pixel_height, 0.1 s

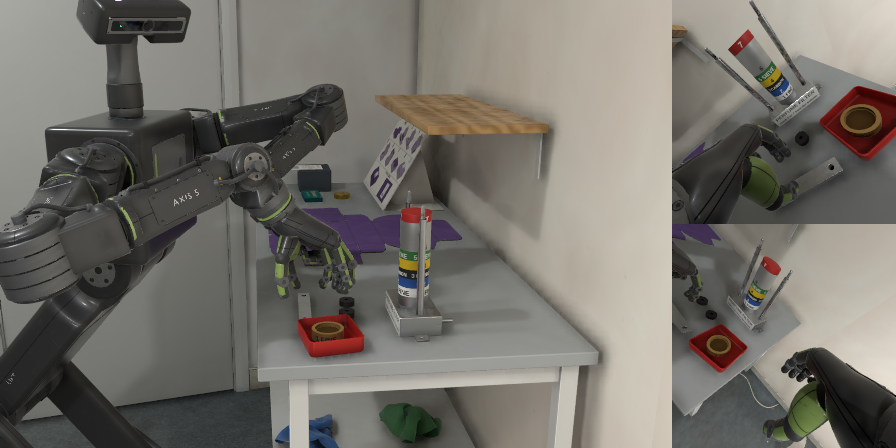R -37 386 1042, 1 100 0, 92 -1 39, 71, tips 15 4 124, 21 90 126, 4 90 125, -12 90 122, -27 90 109. L -51 492 1353, 5 100 0, -99 5 -9, 35, tips 15 -22 124, 23 -72 126, 7 -72 125, -10 -40 66, -21 -39 60. Base. Camera 558, 0 27 96, 100 0 0

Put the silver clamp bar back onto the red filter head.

R310286171500500500499t500500500i500500500m500500500r500500500l500502500 L304292042500500500501t500500500i500499500m500499500r500500500l500501500 B500500500
